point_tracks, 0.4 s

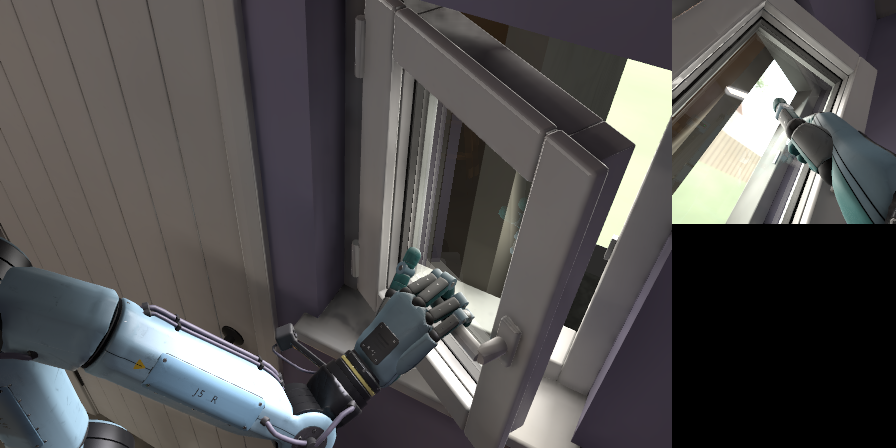R 140 97 866, 78 -18 59, 27 -77 -59, 0, tips 64 95 80, 22 57 84, 5 57 88, -13 55 86, -31 69 91. Camera 2205, -1 -69 -73
0: (375.3, 326.7, 0.795)
1: (444.2, 306.1, 0.872)
2: (450.0, 294.9, 0.860)
3: (0.064, 0.095, 0.080)
4: (0.022, 0.057, 0.084)
5: (0.005, 0.057, 0.088)
6: (-0.013, 0.055, 0.086)
7: (-0.031, 0.069, 0.091)

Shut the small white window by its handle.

0: (375.1, 327.9, 0.795)
1: (444.1, 307.0, 0.872)
2: (449.9, 295.9, 0.861)
4: (0.022, 0.056, 0.084)
5: (0.005, 0.051, 0.076)
6: (-0.013, 0.056, 0.089)
7: (-0.031, 0.064, 0.088)
